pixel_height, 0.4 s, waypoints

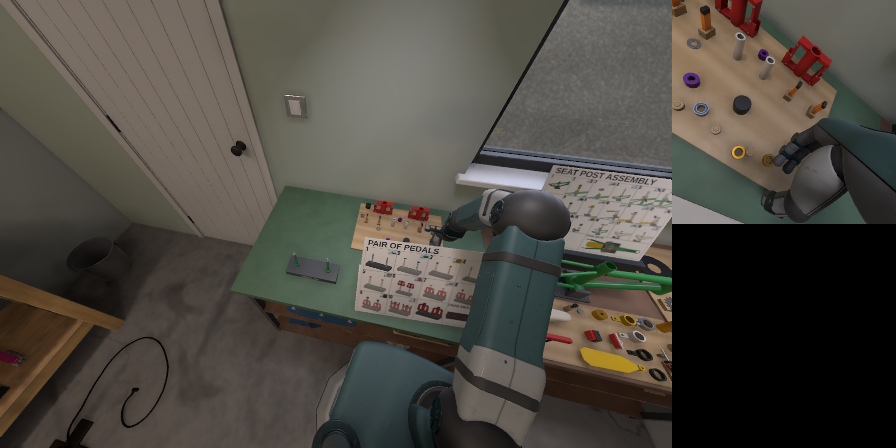R 391 792 469, -16 91 -39, 34 43 84, 32, tips 15 23 124, 23 70 126, 6 71 125. Base. Head 25 52. Camera 858, 0 79 62, 100 0 0

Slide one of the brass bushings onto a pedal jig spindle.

R432252063500501500501t500500500i500500500m500500500 B500500500
